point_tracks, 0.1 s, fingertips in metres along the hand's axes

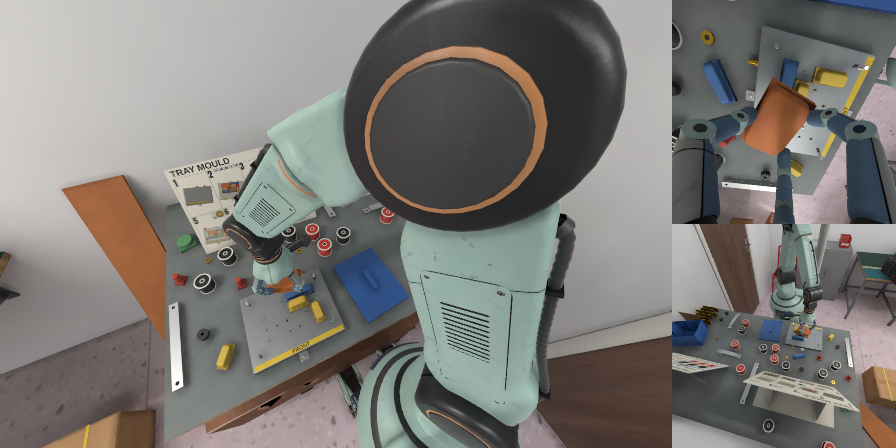R -140 152 589, 2 61 79, 12 78 -61, 60, tips 0 -42 147, 31 19 146, -31 18 146. Base. Head -25 52. Camera 1521, 0 -62 -79
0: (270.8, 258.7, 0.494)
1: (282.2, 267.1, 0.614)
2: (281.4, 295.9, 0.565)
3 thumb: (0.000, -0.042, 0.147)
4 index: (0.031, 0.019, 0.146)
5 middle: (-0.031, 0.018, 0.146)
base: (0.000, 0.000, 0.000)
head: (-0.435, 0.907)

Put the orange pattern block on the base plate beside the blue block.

0: (258.7, 277.5, 0.498)
1: (269.3, 285.6, 0.612)
2: (273.1, 308.7, 0.574)
3 thumb: (0.000, -0.029, 0.144)
4 index: (0.026, 0.009, 0.144)
5 middle: (-0.029, 0.010, 0.144)
head: (-0.436, 0.905)
